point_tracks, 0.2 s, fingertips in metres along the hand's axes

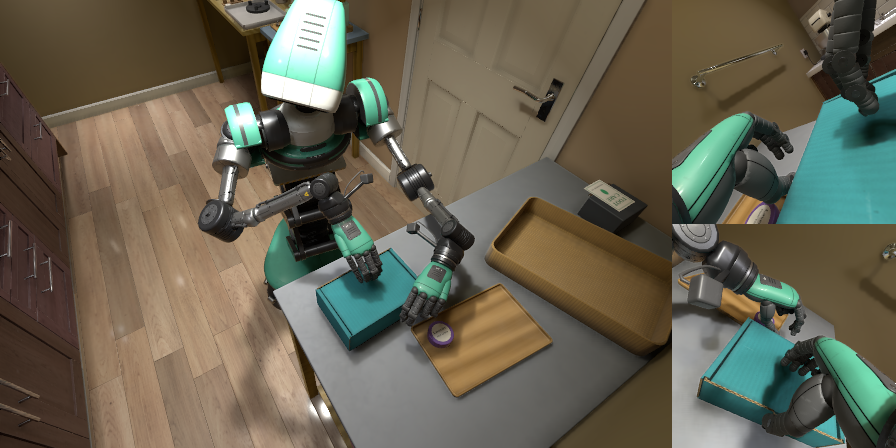R 76 95 896, 20 67 72, 49 57 -66, 67, tips 15 6 124, 21 88 125, 4 88 125, -12 89 121, -27 91 109. L 171 213 838, -31 88 35, 43 -20 88, 24, tips 15 -27 124, 24 -66 125, 6 -66 125, -10 -40 66, -22 -39 60. Base. Camera 1693, -2 -65 -76
0: (358.1, 229.4, 0.810)
1: (356.1, 250.2, 0.925)
2: (375.2, 272.6, 0.867)
3 thumb: (0.015, 0.006, 0.124)
4 index: (0.021, 0.088, 0.125)
5 middle: (0.004, 0.088, 0.125)
6 ring: (-0.012, 0.089, 0.121)
7 little: (-0.027, 0.091, 0.109)
10: (429.4, 271.3, 0.796)
11: (410.8, 310.4, 0.858)
12: (406.1, 318.4, 0.819)
13 thumb: (0.015, -0.027, 0.124)
14 index: (0.024, -0.066, 0.125)
15 middle: (0.006, -0.066, 0.125)
16 ring: (-0.010, -0.040, 0.066)
17 little: (-0.022, -0.039, 0.060)
base: (0.000, 0.000, 0.000)

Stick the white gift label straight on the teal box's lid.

0: (355.7, 221.6, 0.796)
1: (355.9, 246.2, 0.905)
2: (371.6, 263.2, 0.860)
3 thumb: (0.015, 0.017, 0.124)
4 index: (0.021, 0.077, 0.125)
5 middle: (0.004, 0.078, 0.125)
6 ring: (-0.012, 0.078, 0.121)
7 little: (-0.027, 0.080, 0.109)
10: (435.5, 264.8, 0.775)
11: (416.5, 305.7, 0.836)
12: (412.2, 313.9, 0.797)
16 ring: (-0.010, -0.040, 0.065)
17 little: (-0.021, -0.039, 0.060)
